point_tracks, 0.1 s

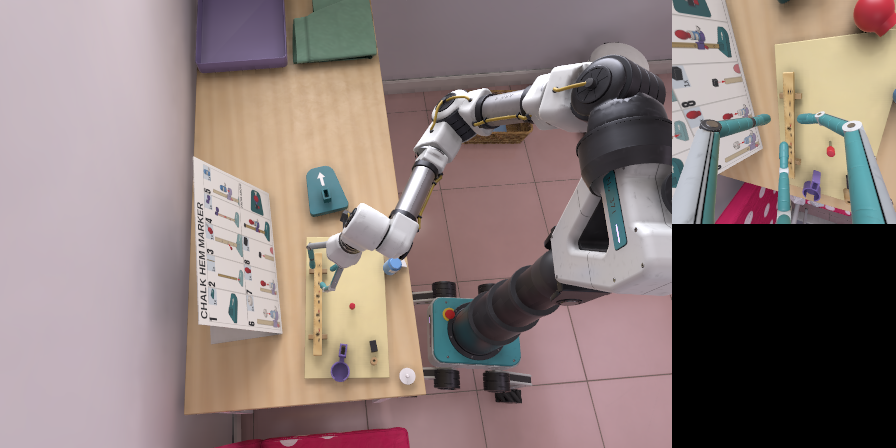R -33 125 1236, -32 42 85, 82 58 3, 47, tips 0 -30 200, 26 15 200, -26 15 199. Camera 2063, -2 -37 -93
0: (337.4, 254.9, 1.134)
1: (311.5, 264.2, 1.235)
2: (332.7, 279.1, 1.237)
3: (0.000, -0.030, 0.200)
4: (0.026, 0.015, 0.200)
5: (-0.026, 0.015, 0.199)

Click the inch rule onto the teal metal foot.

0: (331.2, 264.9, 1.124)
1: (309.9, 275.3, 1.230)
2: (333.8, 285.6, 1.231)
5: (-0.026, 0.015, 0.200)
